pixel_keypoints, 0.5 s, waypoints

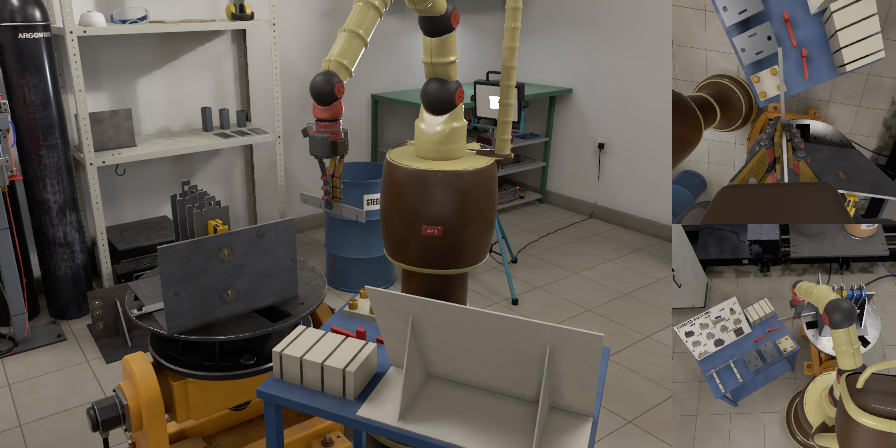R -12 -57 1558, 3 94 35, -72 26 -64, 4. Base. Camera 1439, -1 -94 -34

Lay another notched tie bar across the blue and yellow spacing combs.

R430373546436439543430442547 B500500500
